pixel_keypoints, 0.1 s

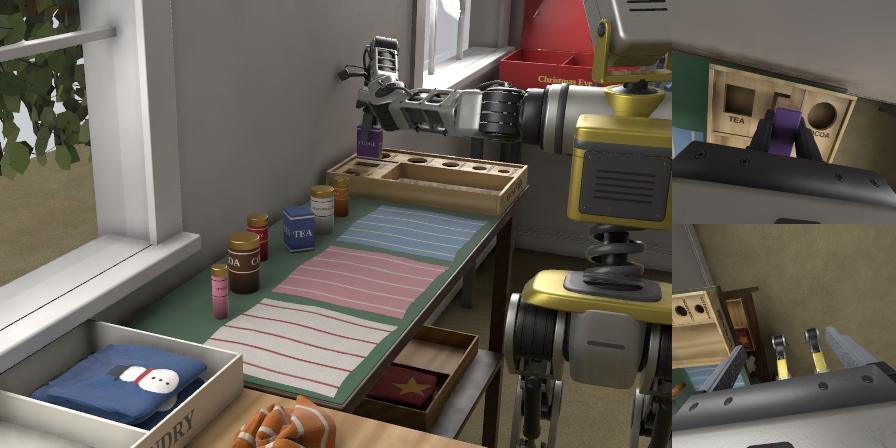R 633 -294 2018, -1 94 34, 95 11 -28, 110. L 77 -217 2249, -16 90 40, 42 -31 85, 28. Base. Camera 678, 1 -94 -34

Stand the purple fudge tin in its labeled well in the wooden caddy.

R794215500 L539296500533364498527369501 B500500500
